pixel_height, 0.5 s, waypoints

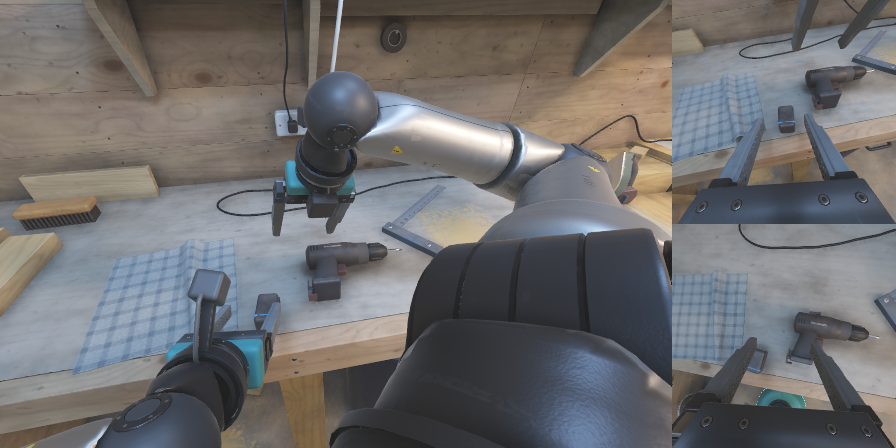R -51 287 372, -24 89 38, 95 15 26, 76. L -115 334 244, -5 54 84, 100 0 6, 56. Camera 445, 0 60 80, 100 0 0

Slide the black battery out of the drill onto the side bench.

R297214177504494505500 L246313125500500500500
